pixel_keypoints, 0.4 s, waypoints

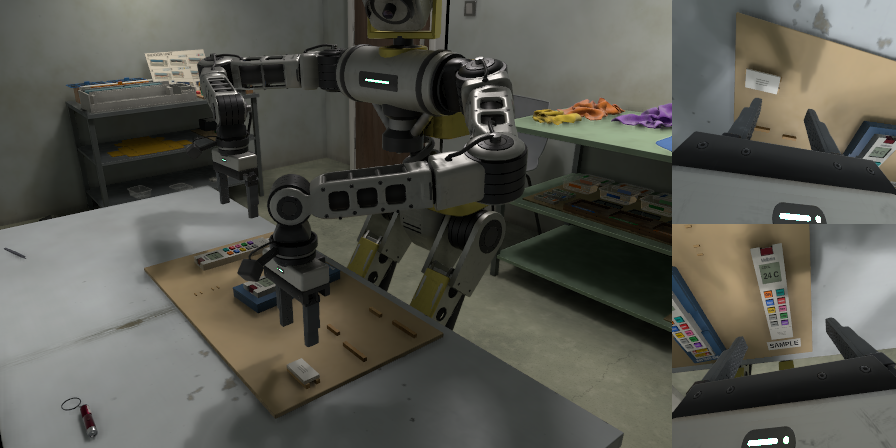R -215 -42 1210, 2 93 38, -65 -28 71, 110. L -58 159 846, 2 92 38, -59 -29 75, 60. Base. Camera 1250, -2 -93 -38

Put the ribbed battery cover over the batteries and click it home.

R397391500 L461587461451676464480713461 B500500500
